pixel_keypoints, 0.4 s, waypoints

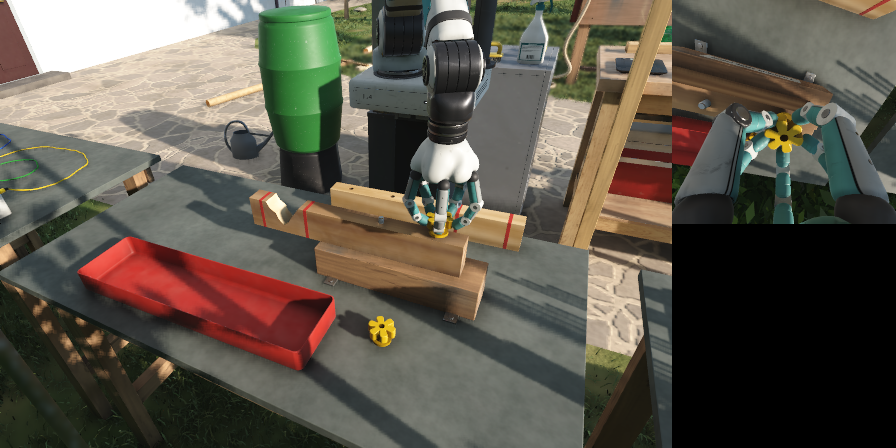R 181 -12 724, 7 82 56, 40 49 -77, 40, tips 0 -26 146, 27 -9 146, 17 24 146, -18 22 146, -23 -10 146. Base. Camera 584, -6 -83 -56

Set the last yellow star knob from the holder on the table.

R608394498589485477615490522t500509496i485505493m491487494r511490494l511508494 B500500500
